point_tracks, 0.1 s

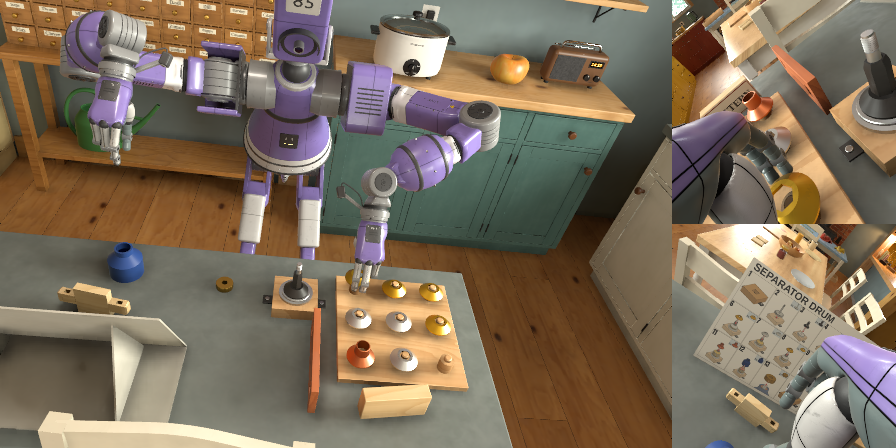R -421 -142 1013, -15 77 62, -5 62 -78, 23, tips 15 21 124, 16 73 125, 6 44 74, -10 40 66. L 51 121 1191, -14 77 62, 2 -62 78, 54, tips 15 -11 124, 23 -79 126, 6 -79 125, -10 -40 63. Base. Camera 888, 14 -77 -62
0: (112.8, 94.2, 0.939)
1: (124.3, 145.2, 1.030)
2: (116.1, 156.4, 0.997)
3: (0.015, 0.021, 0.124)
4: (0.016, 0.073, 0.125)
5: (0.006, 0.044, 0.074)
6: (-0.010, 0.040, 0.066)
10: (366.4, 236.3, 1.117)
11: (356.9, 264.8, 1.220)
12: (357.3, 287.1, 1.163)
13: (0.015, -0.011, 0.124)
14: (0.023, -0.079, 0.126)
15: (0.006, -0.079, 0.125)
16: (-0.010, -0.040, 0.063)
base: (0.000, 0.000, 0.000)

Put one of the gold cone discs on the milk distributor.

0: (112.8, 94.1, 0.939)
1: (124.3, 145.2, 1.030)
2: (116.1, 156.3, 0.997)
4: (0.016, 0.072, 0.125)
10: (364.8, 224.7, 1.093)
11: (356.0, 255.4, 1.194)
12: (354.7, 276.5, 1.139)
13: (0.015, -0.013, 0.124)
14: (0.023, -0.078, 0.126)
15: (0.006, -0.077, 0.125)
16: (-0.010, -0.041, 0.062)
